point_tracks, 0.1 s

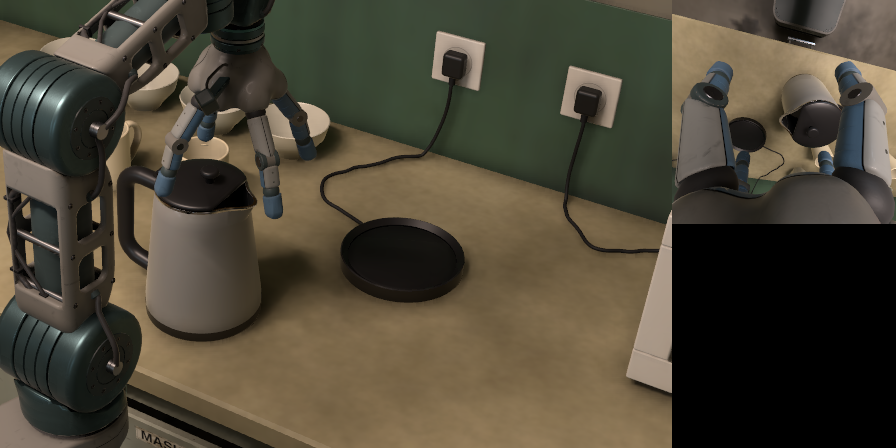R -116 -69 1325, -5 82 57, -49 -52 70, 160, tips 0 -93 158, 93 0 158, 0 93 158, -93 0 158. Camera 981, 5 -82 -57
0: (236.7, 73.5, 1.257)
1: (271.3, 202.7, 1.262)
2: (205.6, 129.6, 1.388)
3: (0.000, -0.093, 0.158)
4: (0.093, 0.000, 0.158)
5: (0.000, 0.093, 0.158)
6: (-0.093, 0.000, 0.158)

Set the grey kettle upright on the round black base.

0: (213.1, 57.0, 1.291)
1: (238.0, 184.7, 1.292)
2: (193.1, 111.8, 1.427)
